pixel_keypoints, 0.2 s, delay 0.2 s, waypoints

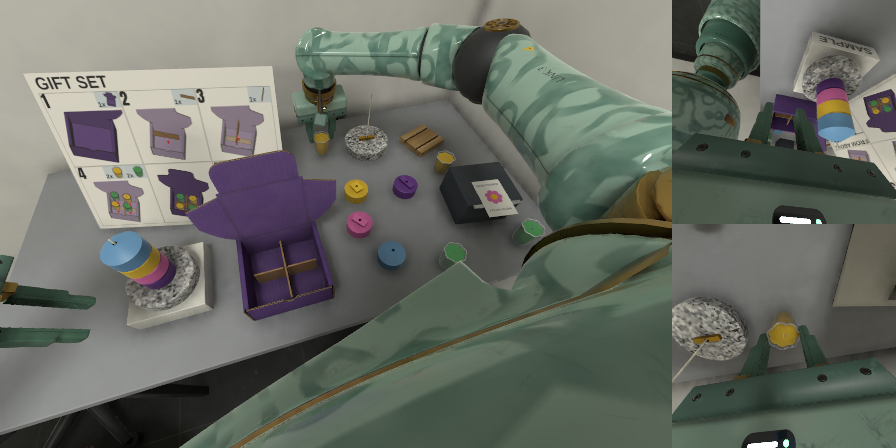R -38 -223 680, -3 41 91, -96 24 -14, 41. L -319 117 332, 49 34 81, -27 -82 51, 30. Base. Camera 518, 0 -53 -85

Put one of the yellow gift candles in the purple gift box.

R503308365512371388490378388 L106629499246611500238672500 B500500500
